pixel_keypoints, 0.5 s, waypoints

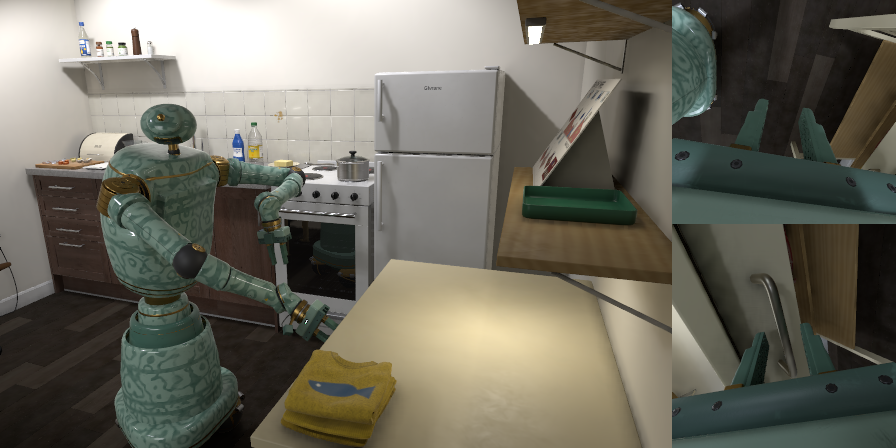R 10 333 1403, 82 55 -16, -45 79 41, 37. L -203 133 1752, 18 96 21, 91 -9 -40, 36. Base. Camera 1392, -2 -96 -27

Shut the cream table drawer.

R445609510484630507472660513 L436506500 B500500500
